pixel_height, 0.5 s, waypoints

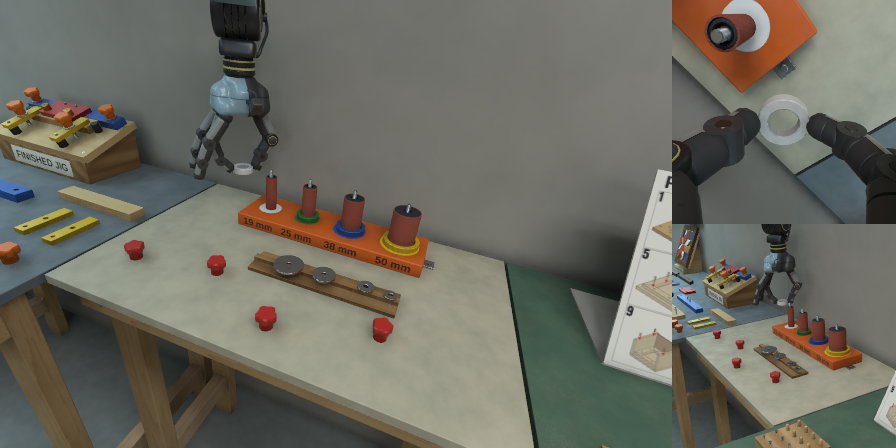R -176 266 708, 1 100 1, -88 1 -48, 36, tips 0 -31 176, 30 95 176, 0 29 178, -30 94 176. Camera 384, 6 49 87, 99 -12 0

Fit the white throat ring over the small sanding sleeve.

R269149163499499501485t500507498i500499500m500490497r500500500
